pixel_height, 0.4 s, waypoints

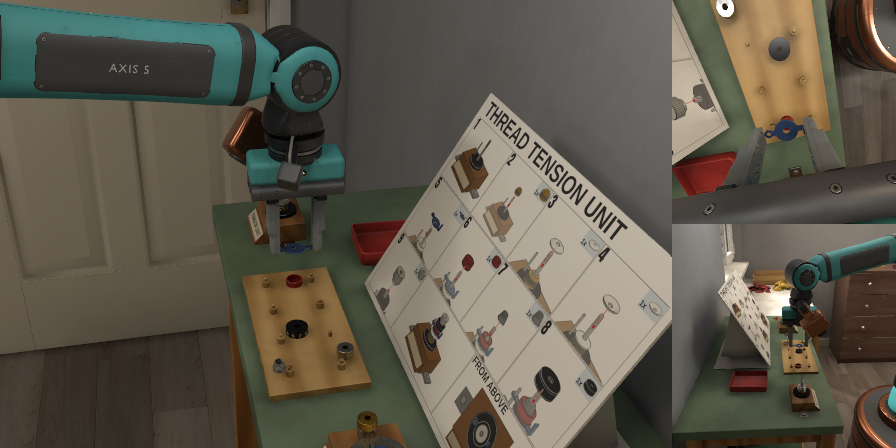R -40 526 861, 0 100 0, -98 0 -21, 41. Camera 616, 1 50 86, 100 -2 0

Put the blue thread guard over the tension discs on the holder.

R289207099500442500494
